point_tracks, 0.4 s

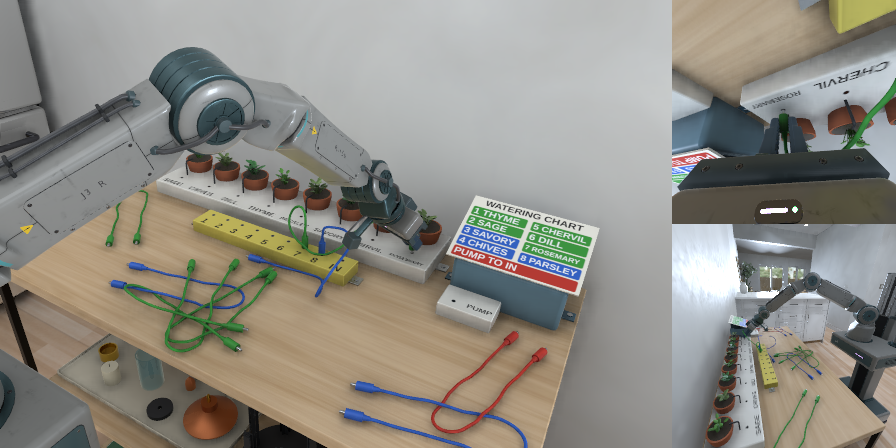R 149 34 1059, 45 47 76, -65 -42 64, 13. Base. Camera 625, 4 -86 -51
0: (388.1, 210.3, 0.968)
1: (417.0, 243.7, 1.049)
2: (404.8, 236.4, 1.070)
base: (0.000, 0.000, 0.000)

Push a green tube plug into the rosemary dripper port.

0: (386.8, 218.7, 0.977)
1: (413.1, 250.0, 1.061)
2: (405.6, 245.5, 1.074)
